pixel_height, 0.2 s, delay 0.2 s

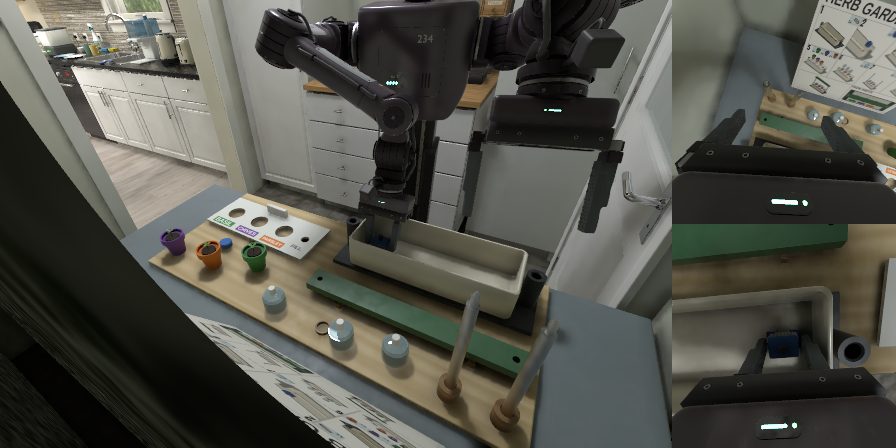R 73 492 582, -12 97 -20, -86 0 52, 50. L 199 223 303, -15 89 -43, -94 0 33, 110. Base. Camera 549, -4 60 80, 100 6 0

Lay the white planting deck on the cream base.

R380237070500500500502 L524212326 B500500500
